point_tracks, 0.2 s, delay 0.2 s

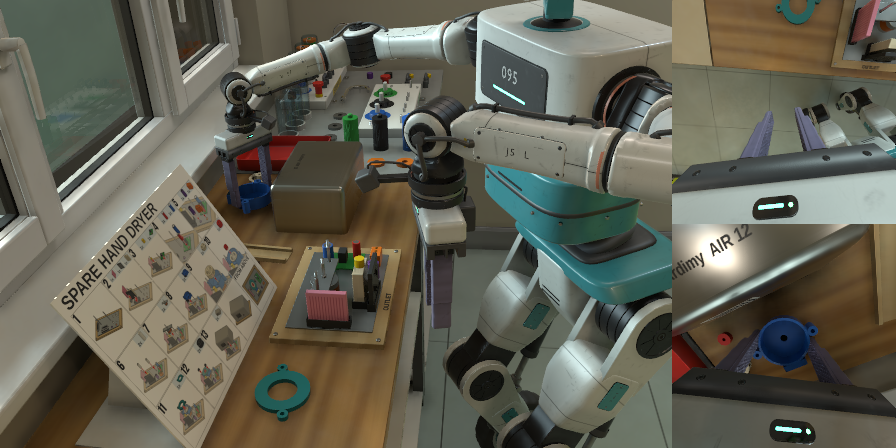R -198 -71 1626, 7 87 50, -69 40 -60, 86. L 137 112 925, 8 87 49, -4 -49 87, 40. Base. Camera 764, -8 -86 -50
0: (244.0, 146.0, 1.567)
1: (267.8, 184.6, 1.658)
2: (233.7, 201.4, 1.595)
10: (436.4, 229.3, 0.866)
11: (433.5, 293.2, 0.951)
12: (441.0, 320.0, 0.899)
base: (0.000, 0.000, 0.000)

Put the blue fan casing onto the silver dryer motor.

0: (243.5, 119.7, 1.502)
1: (262.9, 161.0, 1.597)
2: (238.2, 178.1, 1.526)
10: (436.6, 229.3, 0.866)
11: (433.6, 293.2, 0.951)
12: (441.1, 320.0, 0.899)
